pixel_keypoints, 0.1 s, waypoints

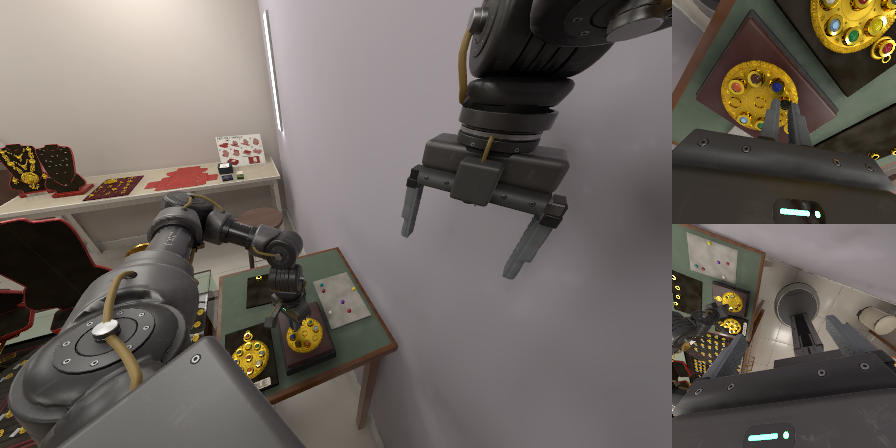R 147 25 278, 0 83 56, 78 35 -52, 110. L -128 309 687, 0 83 56, -80 -34 49, 13. Base. Camera 715, 0 -83 -56

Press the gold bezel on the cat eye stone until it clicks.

R656382497 L453614505454646506462655506 B500500499
